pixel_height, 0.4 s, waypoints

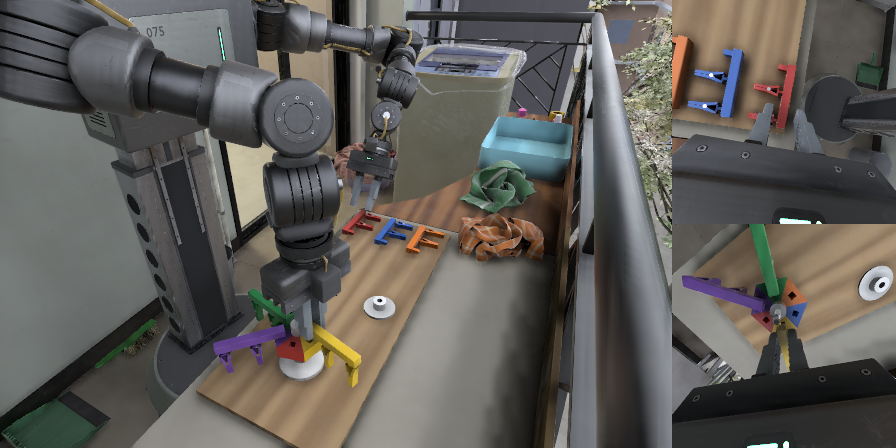R -44 409 391, 0 100 0, 71 0 71, 12. L 49 472 842, -29 85 -45, -86 -3 50, 30. Camera 525, -1 53 85, 100 3 0

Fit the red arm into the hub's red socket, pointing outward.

R311326113500500500488 L360206046
